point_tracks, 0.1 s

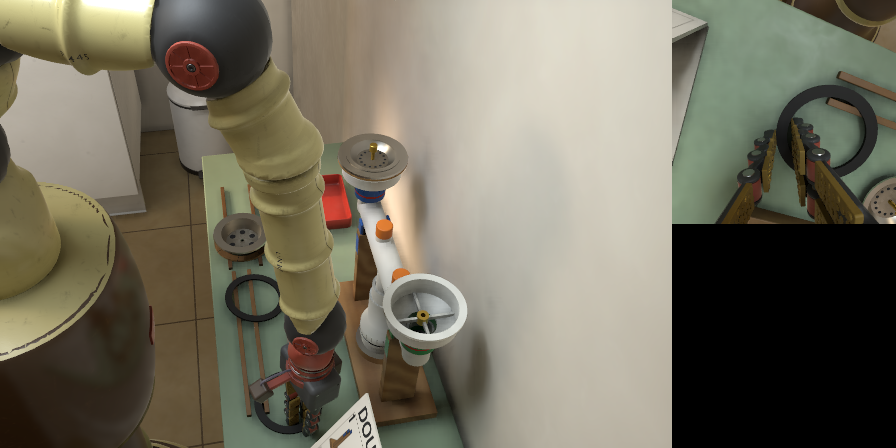R -51 316 1079, -9 67 73, -55 -65 53, 17. Camera 1011, 2 -70 -71
0: (307.5, 381.5, 0.991)
1: (309.3, 427.9, 1.070)
2: (297.3, 409.6, 1.089)

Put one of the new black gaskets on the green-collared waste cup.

0: (306.8, 382.1, 0.994)
1: (305.3, 423.9, 1.077)
2: (298.8, 414.0, 1.087)
